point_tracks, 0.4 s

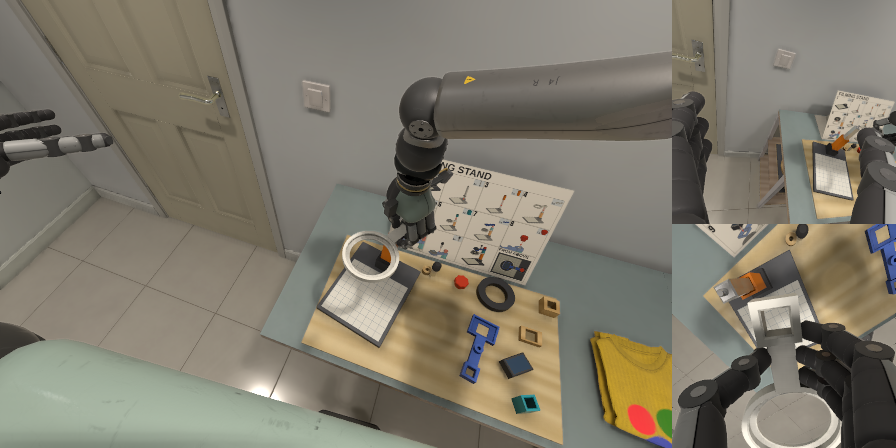R 142 11 678, 5 56 83, 59 65 -48, 19, tips 0 -20 144, 23 21 147, 0 17 146, -23 18 146. L -386 -129 465, 51 -41 76, 86 23 -46, 126, tips 0 76 145, 23 -74 147, 0 -74 147, -23 -74 147. Base. Camera 1632, 0 -59 -80
0: (409.8, 192.5, 0.579)
1: (395.6, 222.4, 0.687)
2: (408.1, 234.4, 0.669)
3: (0.000, -0.020, 0.144)
4: (0.023, 0.021, 0.147)
5: (0.000, 0.017, 0.146)
6: (-0.023, 0.018, 0.146)
10: (-45.9, 154.8, 0.374)
11: (96.5, 139.9, 0.431)
12: (48.0, 129.8, 0.498)
13: (0.000, 0.076, 0.145)
14: (0.023, -0.074, 0.147)
15: (0.000, -0.074, 0.147)
16: (-0.023, -0.074, 0.147)
base: (0.000, 0.000, 0.000)

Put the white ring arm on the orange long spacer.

0: (401.0, 176.3, 0.607)
1: (388.7, 209.8, 0.712)
2: (397.9, 214.9, 0.704)
3: (0.000, 0.001, 0.136)
4: (0.023, 0.008, 0.143)
5: (0.000, 0.006, 0.142)
6: (-0.023, 0.009, 0.143)
10: (-45.7, 154.5, 0.373)
11: (96.8, 139.8, 0.431)
12: (48.1, 129.6, 0.498)
